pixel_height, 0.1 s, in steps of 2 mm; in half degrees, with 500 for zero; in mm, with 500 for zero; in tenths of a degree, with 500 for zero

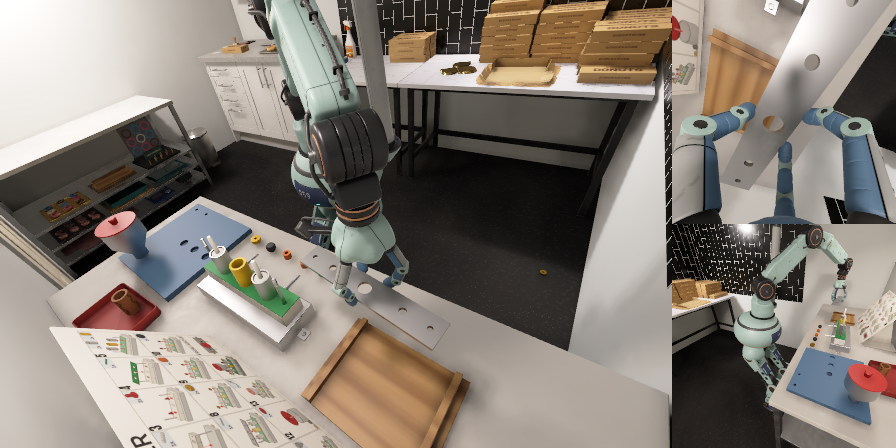R -13 416 327, 0 100 0, 69 0 72, 54, tips 0 -43 147, 27 16 146, -26 17 145. Base. Camera 1397, -11 65 75, 99 17 0

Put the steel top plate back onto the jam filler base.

R351262509500499500485t500523494i497485496m503485497 B500500500
